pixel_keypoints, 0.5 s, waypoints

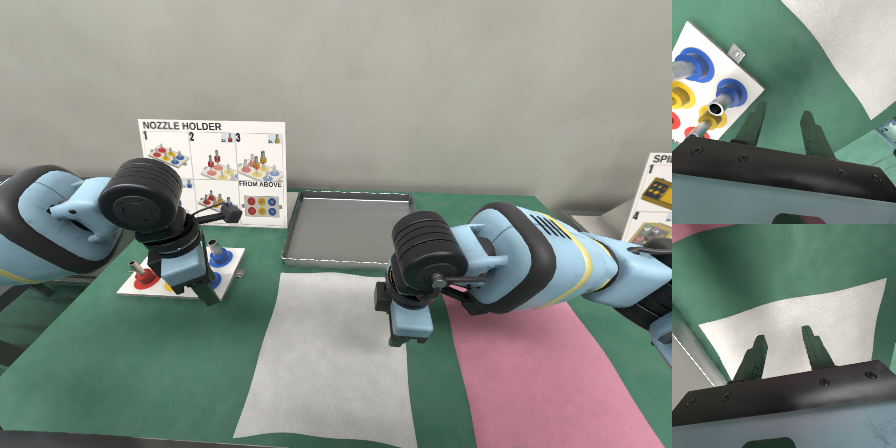R 105 182 405, 0 73 69, -8 68 -73, 46. L -236 117 418, -1 74 68, 47 60 -65, 46. Base. Head 3 43. Camera 479, 0 -73 -68

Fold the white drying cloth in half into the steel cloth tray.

R571596500 L411560446423649448433596466 B500500500
